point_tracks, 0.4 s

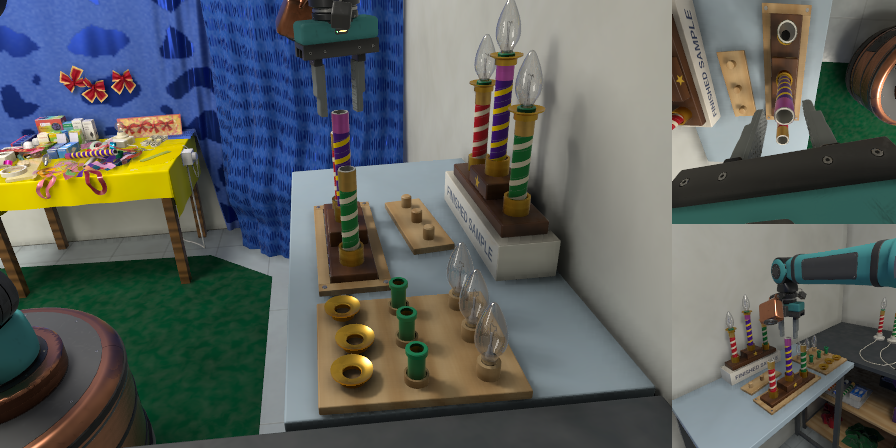R 6 -177 770, 6 89 46, -94 20 -26, 45. Camera 430, -6 -89 -45
0: (334.2, 18.1, 0.715)
1: (359.5, 101.2, 0.778)
2: (318.6, 107.3, 0.761)

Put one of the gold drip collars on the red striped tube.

0: (344.0, 7.1, 0.650)
1: (374.0, 97.0, 0.721)
2: (322.0, 107.5, 0.686)
